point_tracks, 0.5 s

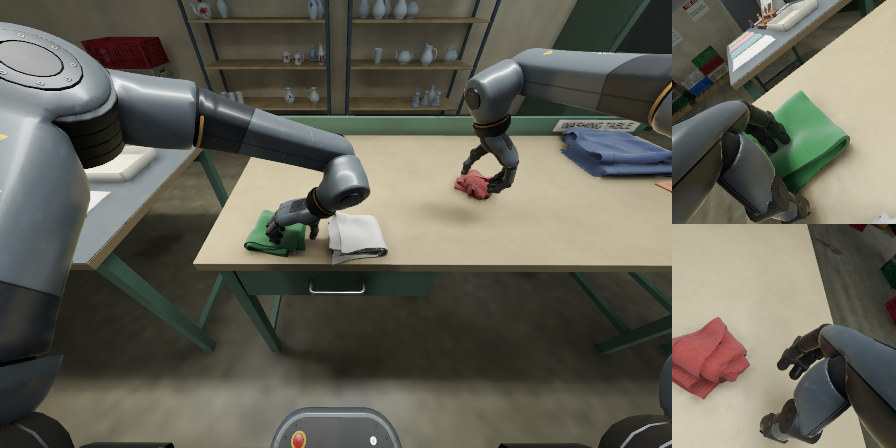R 377 -126 589, -10 51 86, 88 45 -17, 55, tips 17 11 124, 27 82 125, 6 82 125, -16 82 121. L -99 21 561, -9 63 77, 99 15 0, 64, tips 17 -6 123, 27 -86 125, 6 -87 125, -16 -86 121. Base. Head 0 45. Camera 1238, 0 -71 -71
0: (514.3, 136.7, 0.486)
1: (464.7, 169.2, 0.595)
2: (492.6, 180.9, 0.582)
3: (0.017, 0.011, 0.124)
4: (0.027, 0.082, 0.125)
5: (0.006, 0.082, 0.125)
6: (-0.016, 0.082, 0.121)
10: (292.8, 197.3, 0.468)
11: (311.9, 234.0, 0.561)
12: (278.9, 229.1, 0.561)
13: (0.017, -0.006, 0.123)
14: (0.027, -0.086, 0.125)
15: (0.006, -0.087, 0.125)
16: (-0.016, -0.086, 0.121)
base: (0.000, 0.000, 0.000)
head: (0.002, 0.787)

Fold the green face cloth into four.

0: (514.0, 136.7, 0.486)
1: (464.6, 169.2, 0.595)
2: (492.4, 180.9, 0.583)
4: (0.026, 0.083, 0.124)
10: (294.0, 193.9, 0.464)
11: (309.4, 231.2, 0.557)
12: (281.0, 226.7, 0.555)
13: (0.017, -0.014, 0.123)
14: (0.027, -0.081, 0.125)
15: (0.006, -0.081, 0.124)
16: (-0.016, -0.079, 0.121)
